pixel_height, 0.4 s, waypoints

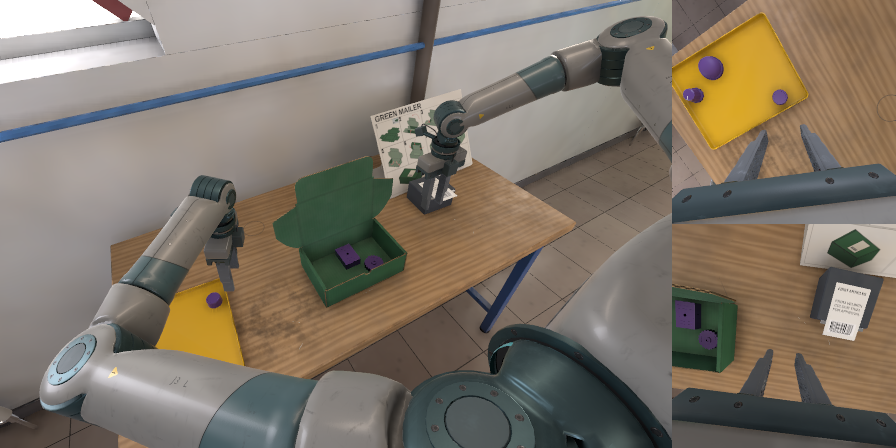R 266 617 719, 0 100 0, 88 0 47, 40. L -285 646 486, -12 99 -1, -6 0 100, 60. Base. Camera 762, -2 70 72, 100 3 0

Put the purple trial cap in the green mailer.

R431201145500500500500 L207288069500475501500 B500500500
